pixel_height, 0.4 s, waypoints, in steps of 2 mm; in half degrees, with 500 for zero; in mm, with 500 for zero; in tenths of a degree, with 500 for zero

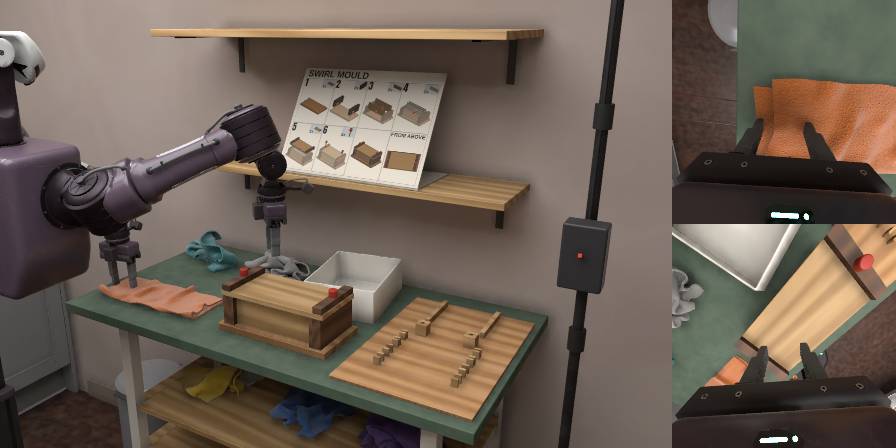R -153 519 1456, -1 100 0, 29 0 -96, 45. L -608 708 1695, 5 100 -2, 89 -5 -45, 57. Base. Camera 1588, 0 30 95, 100 0 0

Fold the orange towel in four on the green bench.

L124282438499499500496 B500500500
